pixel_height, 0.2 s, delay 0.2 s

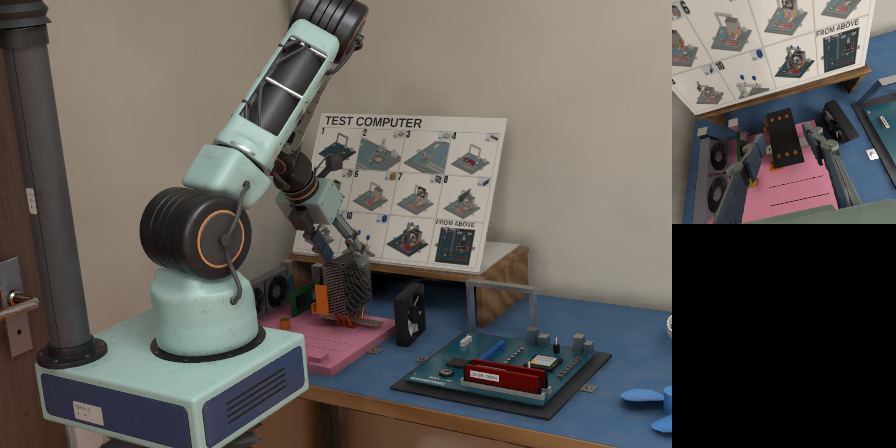R -35 582 1898, 32 82 48, 84 0 -55, 64. Base. Camera 726, -2 27 96, 100 8 0

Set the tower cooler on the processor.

R344264119500500500500 B500500500
